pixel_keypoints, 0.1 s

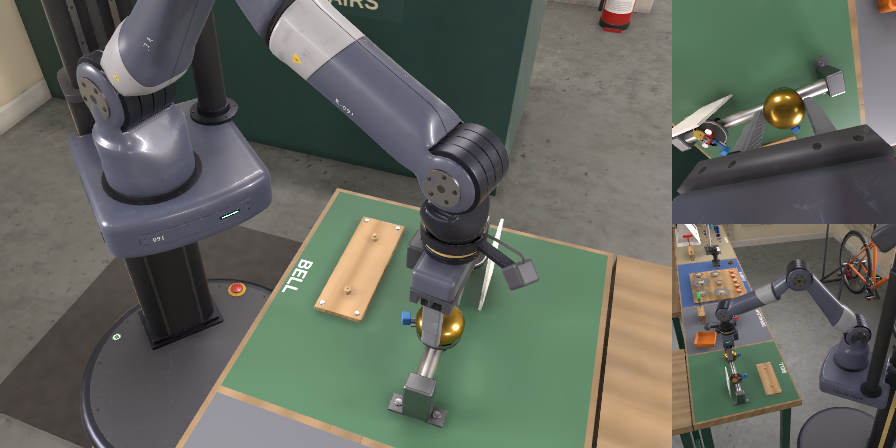R 127 110 753, 3 73 68, -47 61 -63, 58. Base. Camera 1537, -3 -73 -68

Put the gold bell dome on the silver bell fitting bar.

R614526495615602493593666498 B500500500
